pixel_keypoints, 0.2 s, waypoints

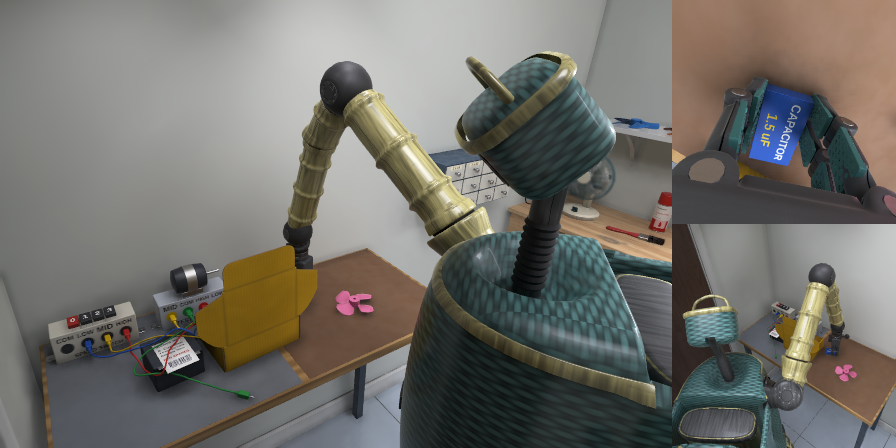R -121 231 1396, -4 91 42, 88 23 -41, 44. Base. Camera 820, 3 -91 -42

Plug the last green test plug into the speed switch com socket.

R462558499455603499469611500 B500500500
